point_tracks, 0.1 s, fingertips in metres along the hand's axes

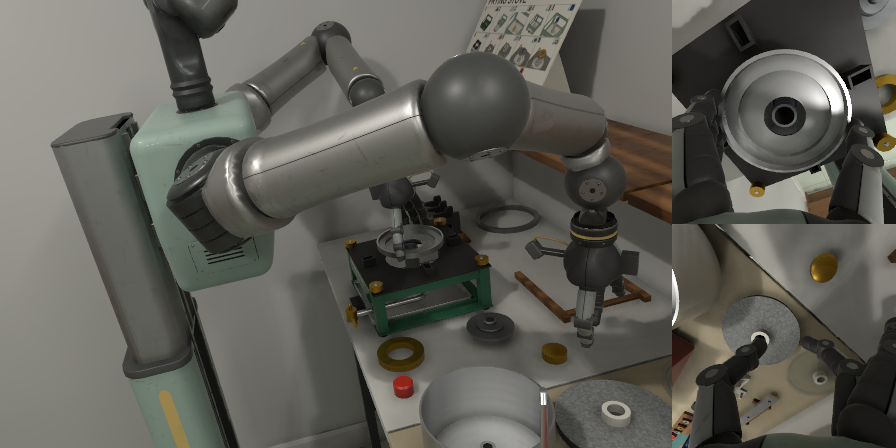R 387 155 815, 16 91 38, 56 -40 72, 38, tips 0 -29 145, 23 102 129, 0 27 146, -23 100 131. L 159 29 1167, 30 89 33, -33 43 -84, 126, tips 0 80 142, 23 -73 146, 0 -77 145, -23 -73 146. Base. Camera 1448, -17 -91 -38
0: (591.9, 254.7, 0.770)
1: (585.7, 335.6, 0.794)
2: (594.0, 315.1, 0.836)
3 thumb: (0.000, -0.029, 0.145)
4 index: (0.023, 0.102, 0.129)
5 middle: (0.000, 0.027, 0.146)
6 ring: (-0.023, 0.100, 0.131)
10: (393.4, 185.6, 1.127)
11: (400.4, 252.2, 1.105)
12: (415.1, 221.9, 1.228)
13 thumb: (0.000, 0.080, 0.142)
14 index: (0.023, -0.073, 0.146)
15 middle: (0.000, -0.077, 0.145)
16 ring: (-0.023, -0.073, 0.146)
base: (0.000, 0.000, 0.000)

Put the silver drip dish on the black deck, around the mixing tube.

0: (592.1, 254.8, 0.770)
1: (585.8, 335.7, 0.794)
2: (594.2, 315.1, 0.837)
4 index: (0.023, 0.102, 0.130)
5 middle: (0.000, 0.027, 0.147)
6 ring: (-0.023, 0.103, 0.129)
10: (394.3, 193.6, 1.134)
11: (401.5, 259.7, 1.113)
12: (415.9, 229.3, 1.234)
13 thumb: (0.000, 0.062, 0.149)
14 index: (0.023, -0.067, 0.148)
15 middle: (0.000, -0.066, 0.149)
16 ring: (-0.023, -0.062, 0.148)
